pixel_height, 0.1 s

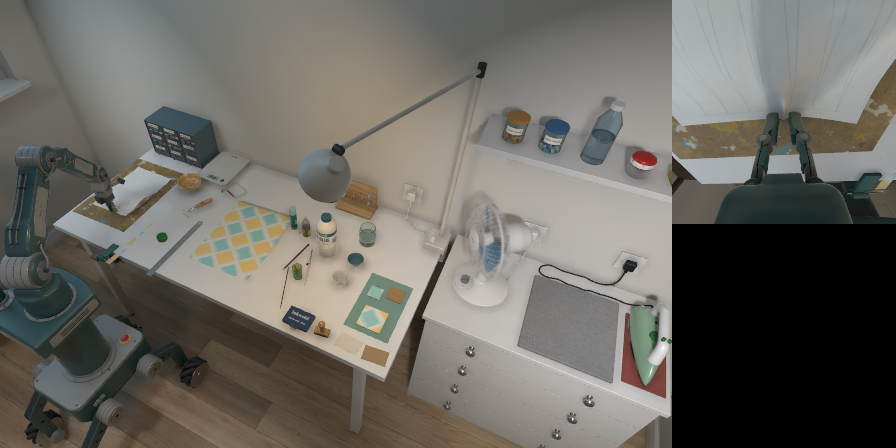R -995 1389 1435, 0 100 0, 90 0 -44, 12. Base. Camera 1404, 0 72 70, 100 0 0

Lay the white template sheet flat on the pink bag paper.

R112209013500500500510
